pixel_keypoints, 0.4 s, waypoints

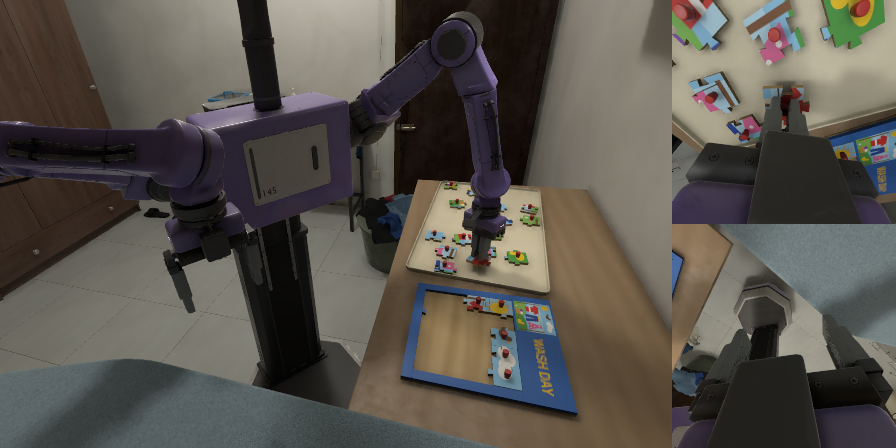R -171 96 564, 7 86 50, -84 32 -43, 94. L 388 80 1008, 7 86 50, 58 37 -72, 11. Base. Camera 649, -7 -86 -50

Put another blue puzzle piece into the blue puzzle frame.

R368490500 L649485442644548448641542444 B500500500
